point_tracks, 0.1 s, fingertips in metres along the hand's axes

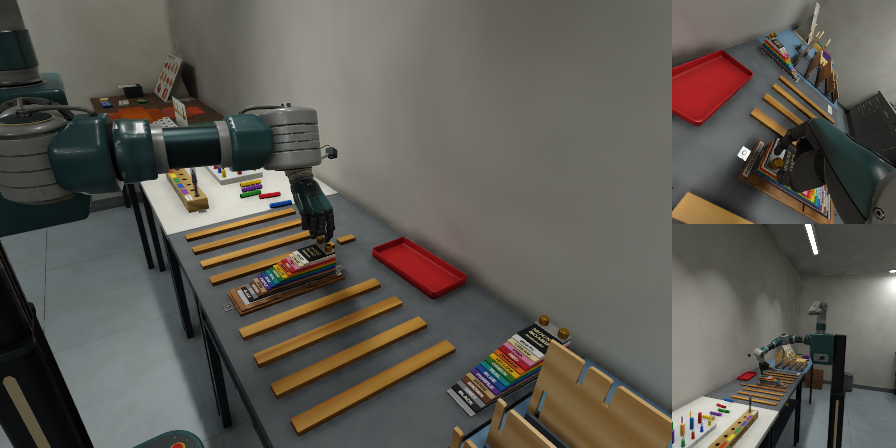R -39 28 995, 0 88 47, 52 40 -76, 7, tips 6 31 125, 26 62 126, 7 45 70, -10 42 61, -22 41 56. Base. Camera 598, 0 -88 -47
0: (317.8, 188.8, 0.939)
1: (316.0, 232.4, 1.005)
2: (321.5, 237.1, 0.985)
3 thumb: (0.006, 0.031, 0.125)
4 index: (0.026, 0.062, 0.126)
5 middle: (0.007, 0.045, 0.070)
6 ring: (-0.010, 0.042, 0.061)
7 little: (-0.022, 0.041, 0.056)
base: (0.000, 0.000, 0.000)

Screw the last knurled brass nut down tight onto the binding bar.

0: (317.9, 188.7, 0.939)
1: (316.8, 232.9, 1.002)
2: (320.9, 236.4, 0.987)
3 thumb: (0.005, 0.039, 0.124)
4 index: (0.028, 0.055, 0.124)
5 middle: (0.007, 0.045, 0.069)
7 little: (-0.022, 0.041, 0.055)
